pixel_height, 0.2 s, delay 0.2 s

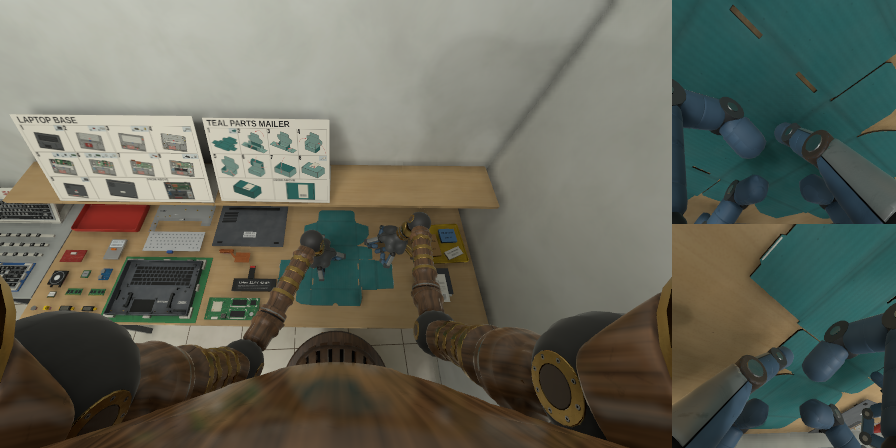R 188 1070 469, -42 91 0, -91 -42 0, 15, tips 0 0 179, 34 0 132, 0 34 132, -34 0 132. L -55 1076 425, 10 98 14, -99 10 1, 15, tips 0 0 178, 34 0 132, 0 -34 132, -34 0 132. Base. Head 0 60. Camera 1109, 0 87 50, 100 0 0

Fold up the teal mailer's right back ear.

R375252017500501500501t500499500i500500501m500500501r500500501 L322261017500502500501i500500500m500500500r500500501 B500500500 E499500
